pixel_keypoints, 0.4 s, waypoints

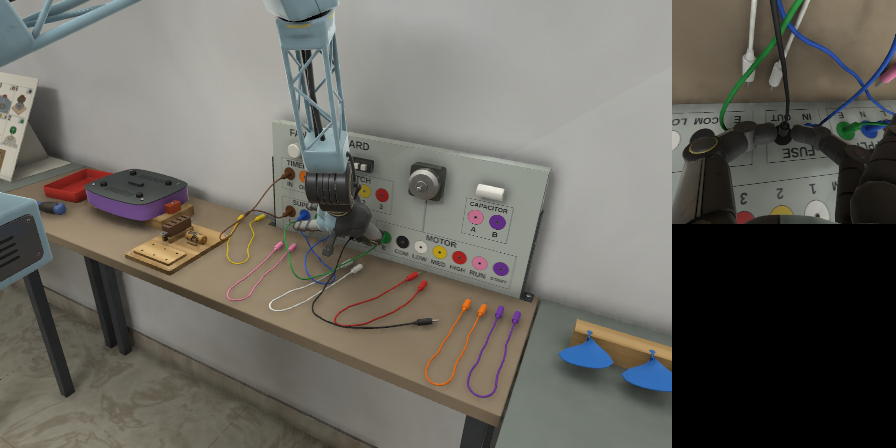R 40 27 1141, 18 37 91, -90 -32 31, 16, tips 0 -21 158, 30 131 151, 0 18 160, -30 124 157. Camera 601, 2 -89 -45

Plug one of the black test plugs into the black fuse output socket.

R506492497518524498507518496t500500500i500499500m500500500r500500500
